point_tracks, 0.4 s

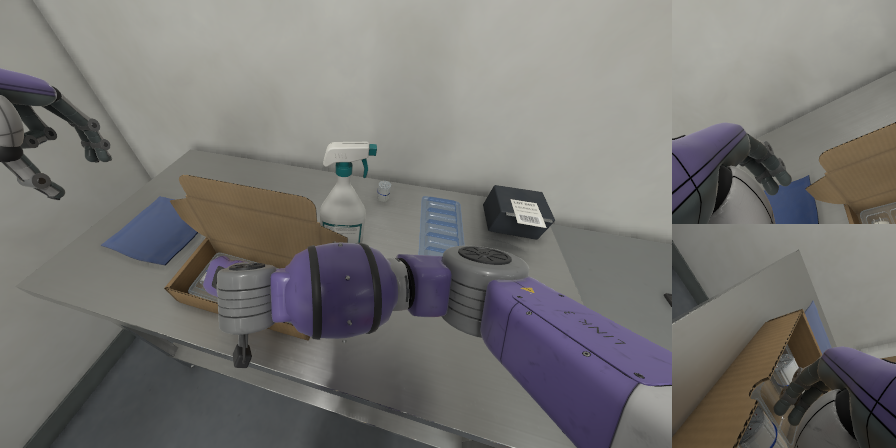R -179 119 505, 15 21 97, -96 -21 20, 45, tips 15 17 124, 24 76 125, 6 76 125, -10 41 64. L -320 -68 306, 0 68 73, 0 73 -68, 59, tips 15 -9 124, 23 -83 125, 6 -84 125, -10 -40 66. Base. Head 0 47. Camera 497, 0 -68 -73
0: (208.9, 283.5, 0.389)
1: (261.3, 286.0, 0.498)
2: (233.0, 277.9, 0.511)
3: (0.015, 0.017, 0.124)
4: (0.024, 0.076, 0.125)
5: (0.006, 0.076, 0.125)
6: (-0.010, 0.041, 0.064)
10: (-30.8, 51.5, 0.218)
11: (48.8, 187.9, 0.279)
12: (95.4, 150.3, 0.333)
13: (0.015, -0.009, 0.124)
14: (0.023, -0.083, 0.125)
15: (0.006, -0.084, 0.125)
16: (-0.010, -0.040, 0.066)
base: (0.000, 0.000, 0.000)
head: (0.001, 0.819)

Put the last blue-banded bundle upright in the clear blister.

0: (206.2, 279.9, 0.381)
1: (260.1, 283.2, 0.490)
2: (231.2, 275.0, 0.503)
3: (0.015, 0.016, 0.125)
4: (0.024, 0.077, 0.125)
6: (-0.010, 0.040, 0.065)
10: (-31.0, 51.6, 0.218)
11: (48.6, 188.0, 0.278)
12: (95.3, 150.4, 0.333)
13: (0.015, -0.010, 0.124)
14: (0.023, -0.084, 0.125)
